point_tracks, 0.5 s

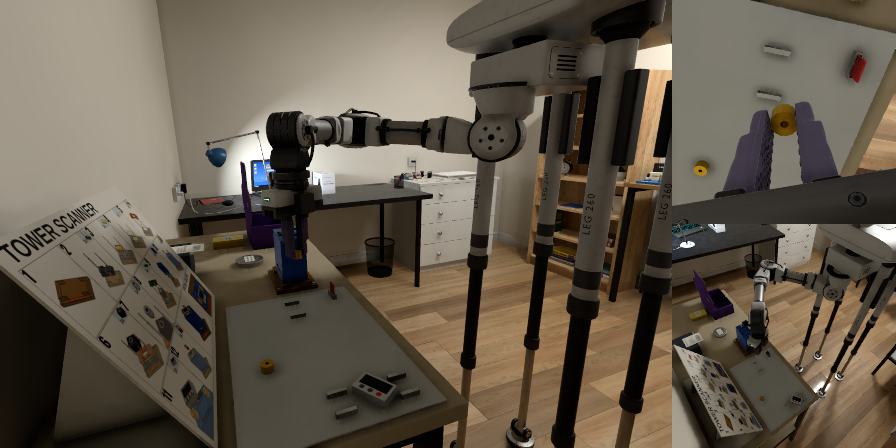R -77 49 669, 4 97 24, 72 -19 67, 18. Base. Camera 1160, -3 -97 -24
0: (291.1, 187.1, 0.641)
1: (287.4, 250.7, 0.656)
2: (303.0, 246.0, 0.682)
base: (0.000, 0.000, 0.000)

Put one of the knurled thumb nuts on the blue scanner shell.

0: (281.9, 164.7, 0.746)
1: (285.0, 219.3, 0.765)
2: (287.2, 217.3, 0.784)
